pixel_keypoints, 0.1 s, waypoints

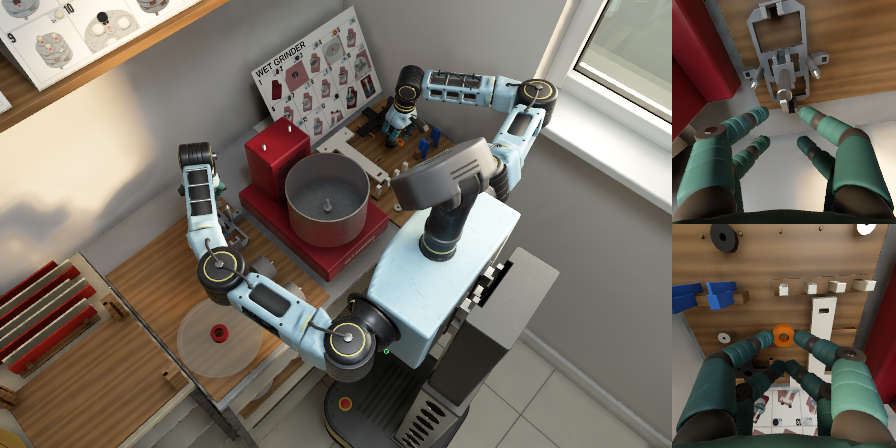R 174 -256 1533, -7 46 88, -73 58 -36, 19, tips 19 -17 131, 19 17 131, -19 8 131, -19 -5 131. L -344 -76 1368, -16 32 94, -83 48 -30, 30, tips 19 23 131, 19 -23 131, -19 -24 131, -19 23 131. Base. Camera 1311, 1 -52 -85

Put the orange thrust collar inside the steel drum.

R552321434549361436542367440t500502499i500496498m500496499r500504498 L364427500360461501375449499t500500500i500500500m500500500r500499500 B500500500
